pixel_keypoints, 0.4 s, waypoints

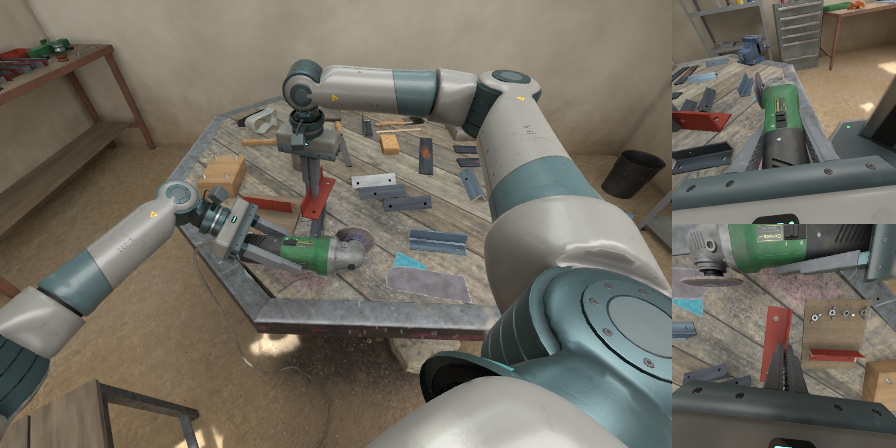R -58 -82 732, -1 65 76, -96 -22 18, 3. L -84 69 643, 86 42 30, -9 69 -71, 60. Base. Head -39 44. Camera 603, 0 -72 -70

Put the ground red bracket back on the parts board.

R433398580440459561439454569 L408510496457563502463527490 B500500500
